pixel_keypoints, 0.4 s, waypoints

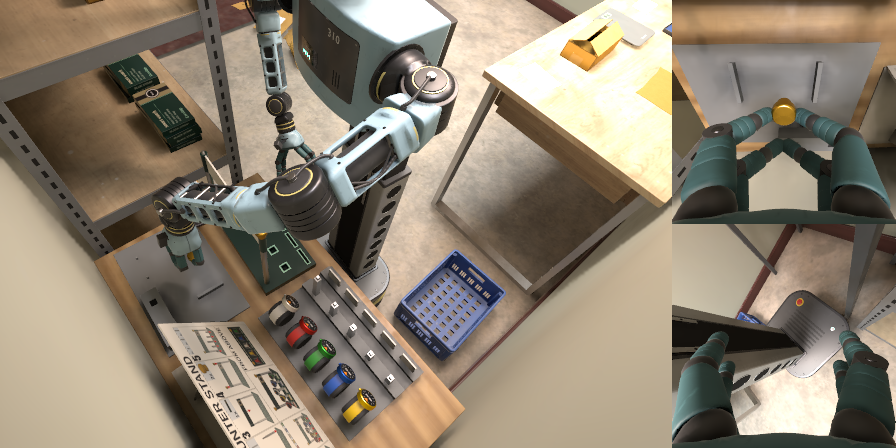R -126 -180 1415, 23 88 41, -91 5 40, 112, tips 19 -66 131, 19 66 131, -19 66 131, -19 -66 131. L -353 81 990, -21 58 79, 58 72 -38, 18, tips 18 17 130, 19 -17 130, -19 -6 126, -19 4 126. Base. Camera 1880, 9 -52 -85

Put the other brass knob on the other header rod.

R452366500479415500445421500t500500500i500500500m500500500r500500500 L338428411345489423341478418t500481492i500529485m500515492r500485492 B500500500
